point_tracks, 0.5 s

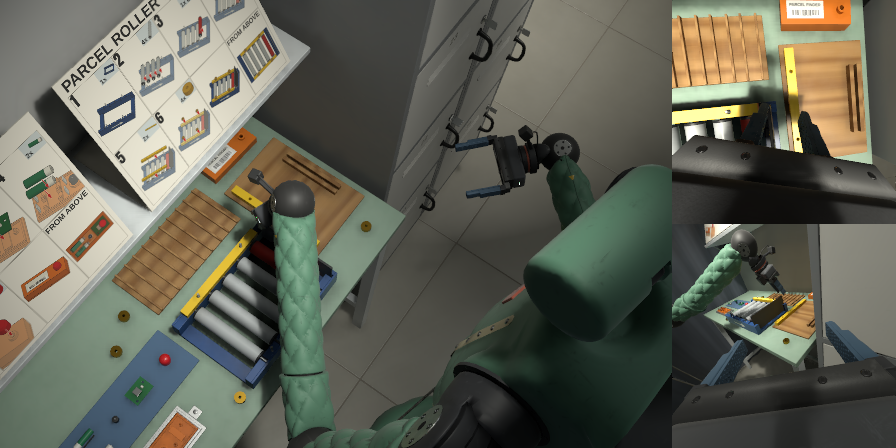R 290 -120 1780, -98 18 7, -14 -89 43, 110. L -150 -32 1792, -31 6 95, 80 -52 29, 42. Base. Camera 1742, 5 -42 -90
0: (518.6, 159.2, 1.772)
1: (471.1, 194.9, 1.752)
2: (459.1, 144.5, 1.808)
10: (281.1, 204.6, 1.678)
11: (279.3, 201.8, 1.801)
12: (256.6, 216.0, 1.783)
base: (0.000, 0.000, 0.000)

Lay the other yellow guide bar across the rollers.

0: (518.6, 159.3, 1.772)
1: (471.1, 194.9, 1.752)
2: (459.1, 144.6, 1.808)
10: (294.4, 191.4, 1.710)
11: (285.9, 193.4, 1.831)
12: (269.3, 212.6, 1.808)
